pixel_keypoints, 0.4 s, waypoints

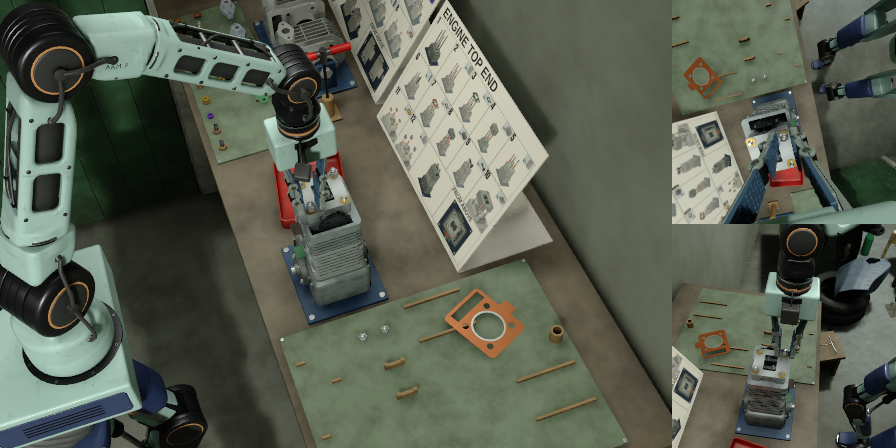R -43 -39 1550, 6 59 80, -94 30 -15, 21. Base. Camera 1469, -7 -60 -80

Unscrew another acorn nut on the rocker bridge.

R466390500479464497466462503 B501500500
